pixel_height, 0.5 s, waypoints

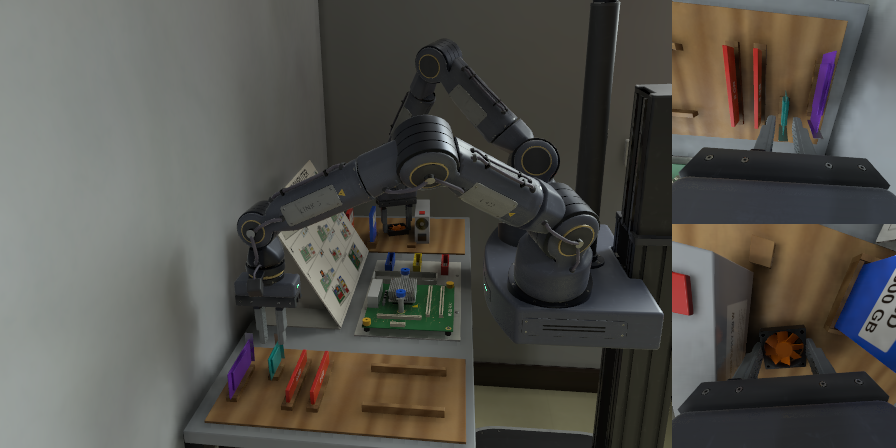R 144 661 1730, 0 100 0, -99 0 -16, 59. L -149 596 1022, 0 100 0, -98 0 19, 24. Base. Camera 679, -2 35 94, 100 5 0

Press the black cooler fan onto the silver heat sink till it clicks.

R395201096500501500490 L272335084
